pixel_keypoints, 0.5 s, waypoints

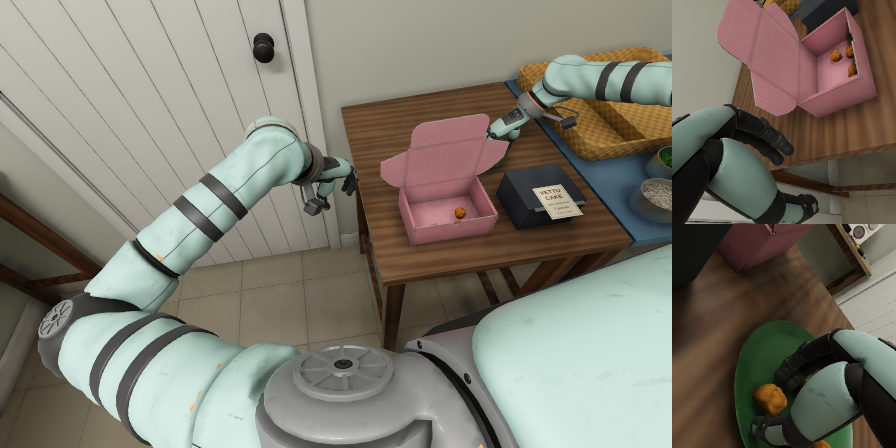R 397 -184 830, 8 54 84, -99 16 0, 36, tips 13 15 104, 17 64 105, 4 64 105. L 3 -50 614, 4 55 84, -74 58 -35, 40, tips 12 -13 104, 18 -65 105, 4 -66 105. Base. Camera 614, -9 -59 -80

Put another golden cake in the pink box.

R672332500663389500648392500t500511500i500491500m500491499 L498389500489472500512446500t500500500i500500500m500500500 B500500500
